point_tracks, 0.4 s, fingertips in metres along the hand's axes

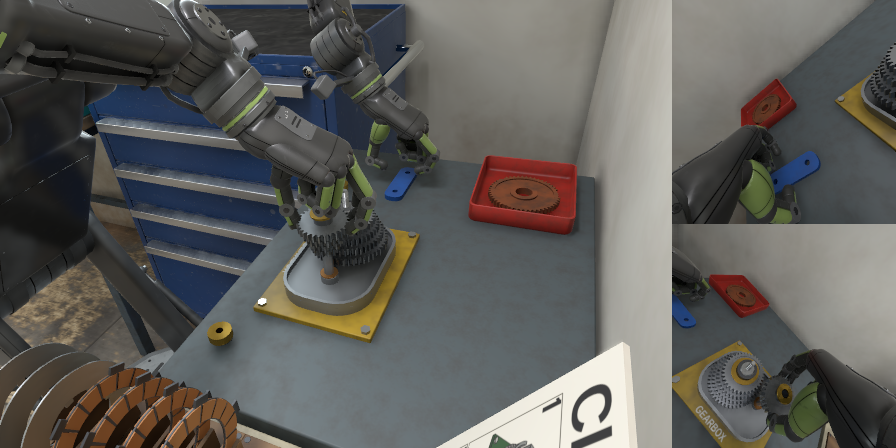R -15 -6 532, 8 82 57, 99 2 -16, 49, tips 15 15 124, 24 79 125, 6 78 125, -10 43 56, -22 41 51. L 107 -84 781, 8 82 57, -92 -17 36, 28, tips 16 -17 107, 16 -76 108, 6 -44 74, -10 -40 66, -22 -39 60. Base. Camera 410, -8 -82 -57
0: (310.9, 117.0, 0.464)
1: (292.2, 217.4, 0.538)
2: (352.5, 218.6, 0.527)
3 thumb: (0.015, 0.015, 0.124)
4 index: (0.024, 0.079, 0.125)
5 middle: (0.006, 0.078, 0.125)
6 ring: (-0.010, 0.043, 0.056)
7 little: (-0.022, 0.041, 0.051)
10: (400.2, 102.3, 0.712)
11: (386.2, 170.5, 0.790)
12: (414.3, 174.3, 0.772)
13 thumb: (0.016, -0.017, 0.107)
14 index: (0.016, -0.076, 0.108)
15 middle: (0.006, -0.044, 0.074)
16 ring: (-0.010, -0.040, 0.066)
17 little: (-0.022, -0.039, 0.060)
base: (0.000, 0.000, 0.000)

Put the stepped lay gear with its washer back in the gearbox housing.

0: (313.6, 145.2, 0.481)
1: (301.7, 238.9, 0.554)
2: (347.2, 240.1, 0.545)
3 thumb: (0.017, 0.045, 0.117)
4 index: (0.022, 0.064, 0.123)
5 middle: (0.005, 0.063, 0.121)
7 little: (-0.021, 0.041, 0.051)
10: (400.2, 102.3, 0.712)
11: (386.1, 170.5, 0.790)
12: (414.3, 174.2, 0.772)
14 index: (0.016, -0.077, 0.108)
15 middle: (0.006, -0.043, 0.074)
17 little: (-0.021, -0.040, 0.059)
